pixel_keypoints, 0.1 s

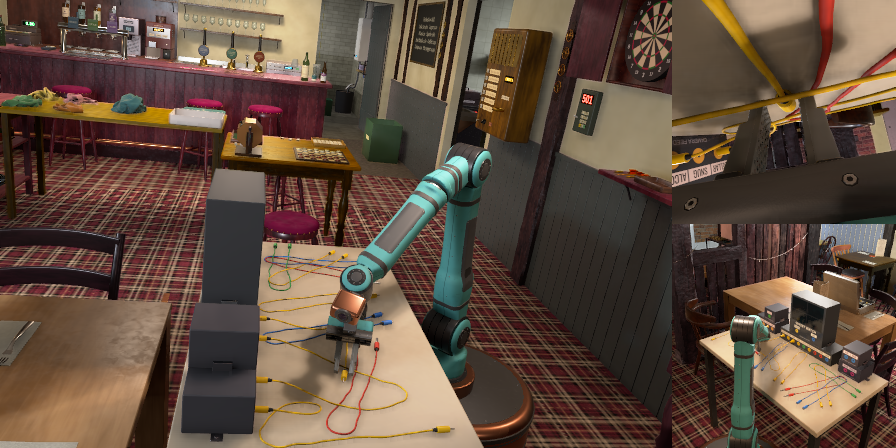R 19 341 1349, -15 83 -54, 99 14 -5, 25. Camera 767, 12 -94 -32

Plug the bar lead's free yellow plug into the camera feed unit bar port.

R514644500503712499511715500
